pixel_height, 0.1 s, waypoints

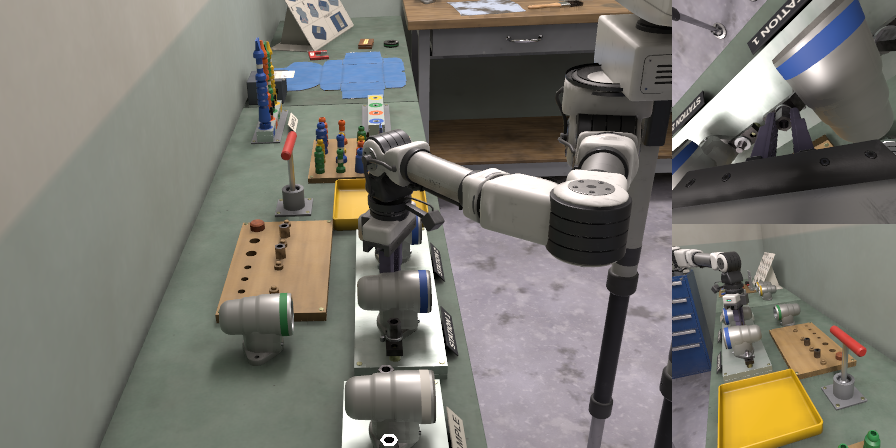R 60 672 1082, 0 100 0, -46 0 -89, 18. Base. Camera 746, -2 46 89, 100 5 0

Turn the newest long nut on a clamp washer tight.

R390276075500535501510 B500500500
